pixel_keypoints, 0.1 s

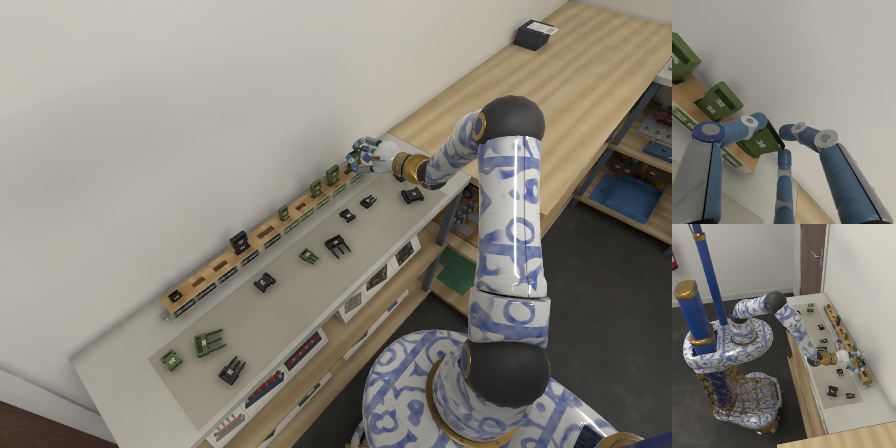R 57 -210 1027, -69 -37 62, 53 -84 8, 31, tips 0 -31 146, 2 1 143, -32 19 147. Base. Camera 793, -2 -64 -77

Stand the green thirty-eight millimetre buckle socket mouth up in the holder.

R548407533512396531519381529t500507498i500501500m507493498 B500500500
